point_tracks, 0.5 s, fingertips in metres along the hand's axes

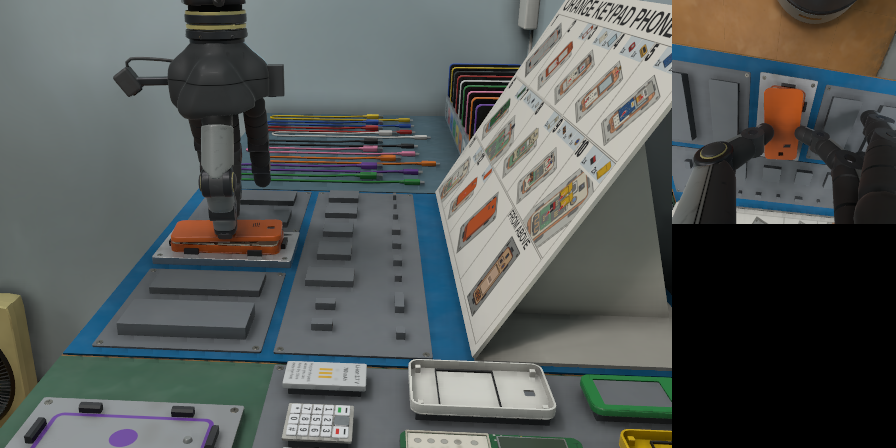R -117 -17 739, 0 94 35, -4 -35 94, 27, tips 0 -26 176, 30 106 171, 0 25 178, -30 111 168. Camera 293, 0 -94 -35
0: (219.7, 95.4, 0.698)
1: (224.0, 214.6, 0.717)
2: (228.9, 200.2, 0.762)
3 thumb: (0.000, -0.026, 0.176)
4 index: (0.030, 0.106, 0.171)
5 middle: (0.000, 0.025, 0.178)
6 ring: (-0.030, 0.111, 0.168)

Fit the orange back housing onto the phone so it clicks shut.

0: (258.2, 83.2, 0.690)
1: (261.3, 201.5, 0.718)
2: (264.6, 191.8, 0.748)
3 thumb: (0.000, -0.021, 0.174)
4 index: (0.030, 0.100, 0.173)
5 middle: (0.000, 0.018, 0.176)
6 ring: (-0.030, 0.104, 0.172)
